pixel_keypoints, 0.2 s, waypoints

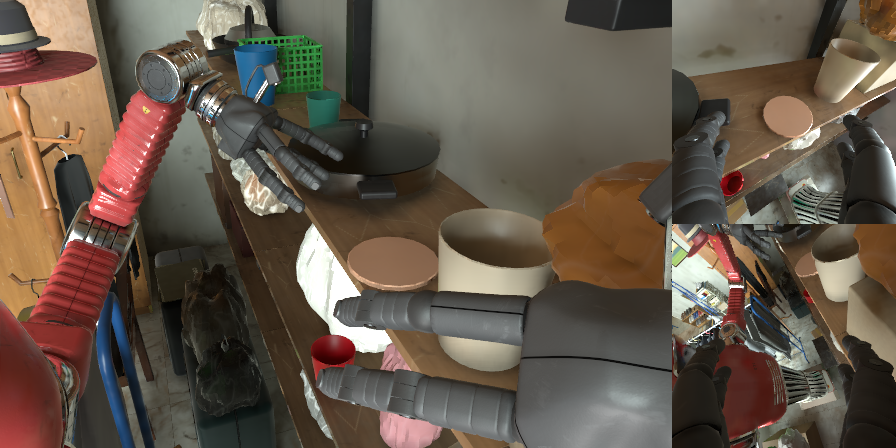R 72 87 289, -35 24 90, 90 34 26, 126, tips 18 -74 147, 18 74 147, -18 74 147, -18 -74 147. L -26 -64 713, 81 59 5, -19 34 -92, 126, tips 18 74 147, 18 -74 147, -18 -74 147, -18 74 147. Camera 1961, 0 -87 -49

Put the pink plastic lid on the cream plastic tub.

R835749500 L436365491497474496517423494
